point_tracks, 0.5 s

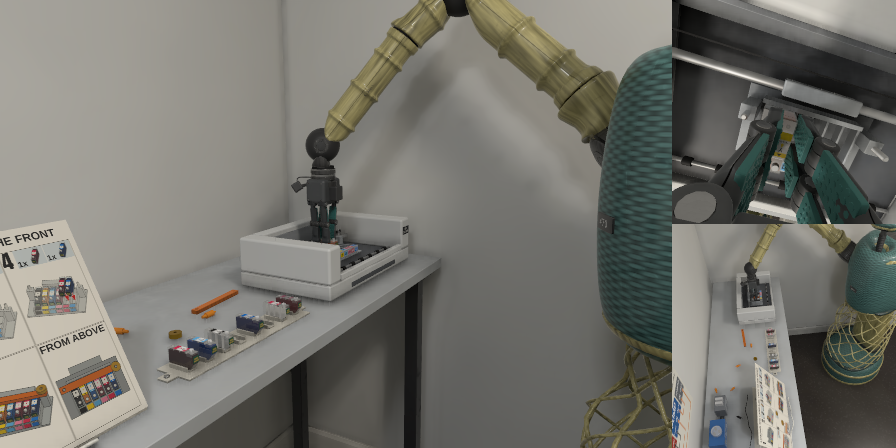R -31 28 1410, 1 98 19, 52 -17 84, 14. Base. Camera 409, -2 -98 -20
0: (322.3, 187.9, 1.388)
1: (319.4, 235.0, 1.396)
2: (326.4, 232.7, 1.424)
base: (0.000, 0.000, 0.000)

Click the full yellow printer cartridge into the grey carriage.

0: (322.3, 190.9, 1.390)
1: (320.8, 237.5, 1.404)
2: (324.9, 236.0, 1.421)
